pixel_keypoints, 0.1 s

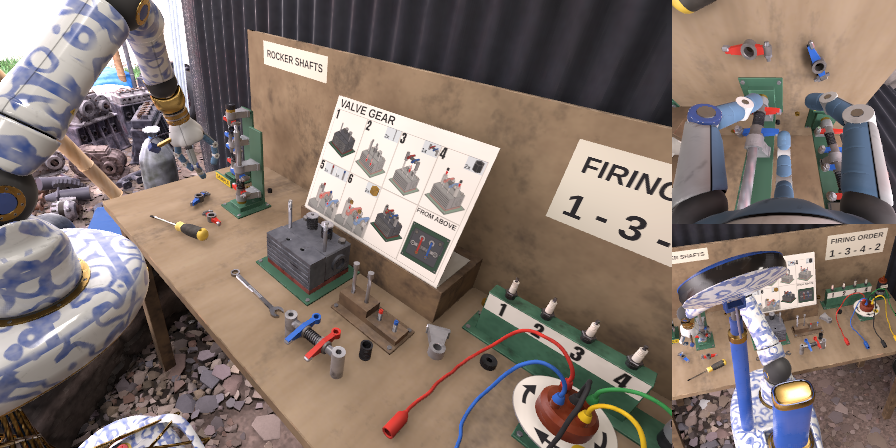R -381 -163 1058, 14 70 70, -26 -66 71, 56, tips 0 -36 146, 31 18 146, -31 18 147. Base. Camera 609, 7 -84 -54

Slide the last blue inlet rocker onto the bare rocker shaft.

R350364530369429524358411521t500500500i500501501m500500500
